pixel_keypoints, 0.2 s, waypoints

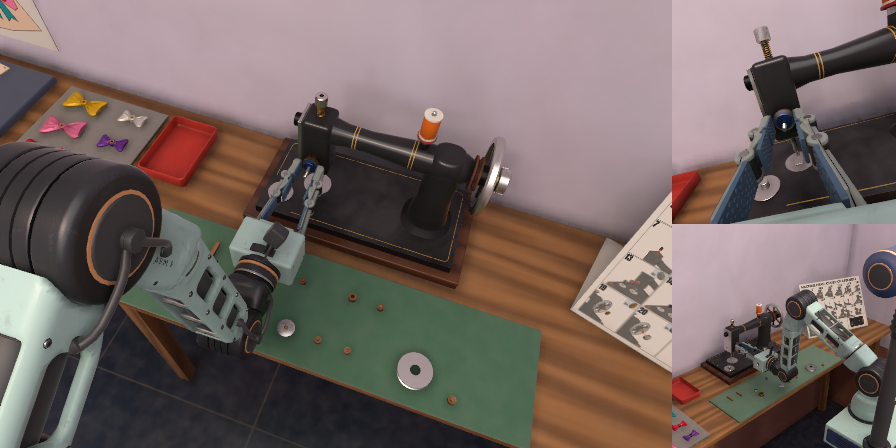R -51 -79 774, 32 -78 53, 94 31 -12, 27. Base. Camera 750, 6 -54 -84

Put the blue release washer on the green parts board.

R441508505456417505483430505 B500500500
